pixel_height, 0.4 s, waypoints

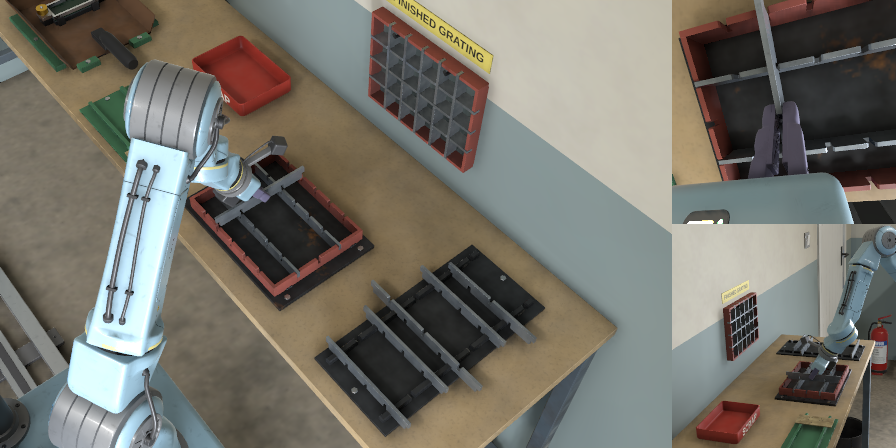R -129 1094 934, 41 85 33, 64 -1 -77, 5. Base. Camera 1145, 0 78 62, 100 0 0

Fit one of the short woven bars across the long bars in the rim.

R260197041500500500495 B500500500
